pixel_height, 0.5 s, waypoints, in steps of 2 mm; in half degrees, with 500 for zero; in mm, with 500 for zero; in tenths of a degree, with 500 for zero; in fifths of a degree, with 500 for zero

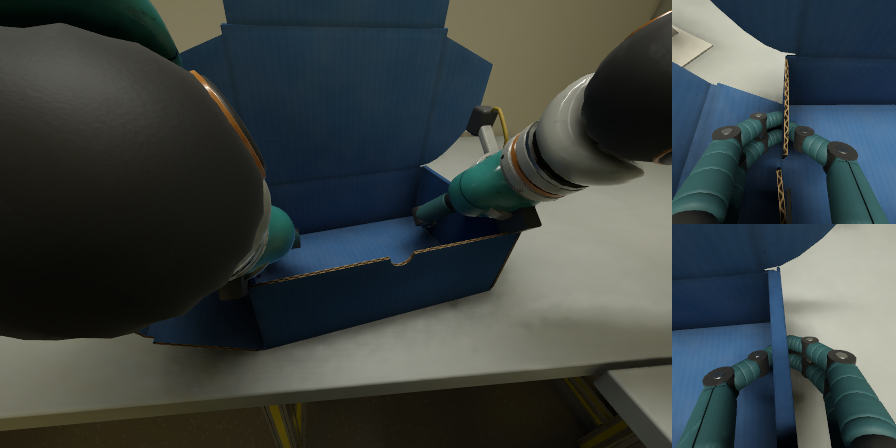R 141 195 293, -14 76 63, 97 -2 23, 4, tips 0 -13 144, 12 8 146, -12 8 146. L -94 191 229, -16 68 72, 98 0 22, 0, tips 0 7 144, 12 -7 145, -12 -7 147. Base. Head -7 35. Camera 1044, 0 57 82, 100 0 0

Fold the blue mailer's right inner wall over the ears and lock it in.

R450215424500502500496t500516492i500486494m500485493 L274238426500502500500t500479488i500518492m500520490
